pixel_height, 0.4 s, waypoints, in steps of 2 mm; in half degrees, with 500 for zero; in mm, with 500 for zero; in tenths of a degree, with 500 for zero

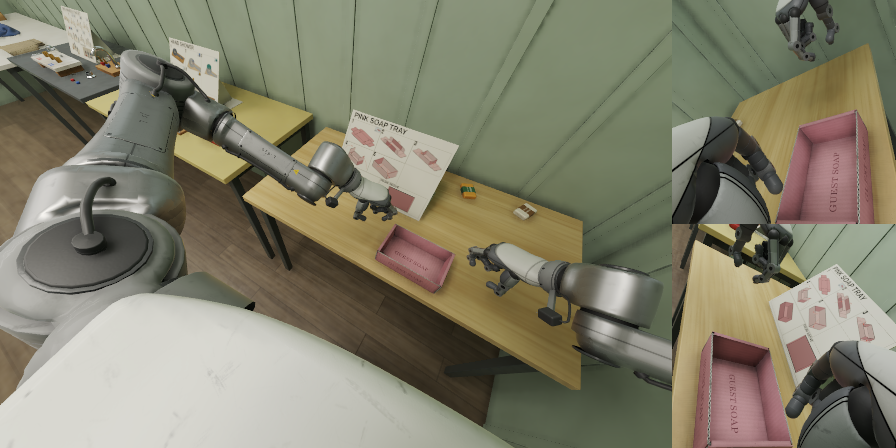R 361 533 226, -5 99 9, -40 -10 91, 27, tips 15 21 122, 16 81 124, 7 47 81, -11 43 71. L 112 531 398, 10 99 -1, -99 10 5, 27, tips 15 -21 122, 17 -80 124, 7 -47 80, -11 -43 71. Base. Camera 1524, 0 81 58, 100 0 0

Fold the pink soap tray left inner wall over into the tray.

done
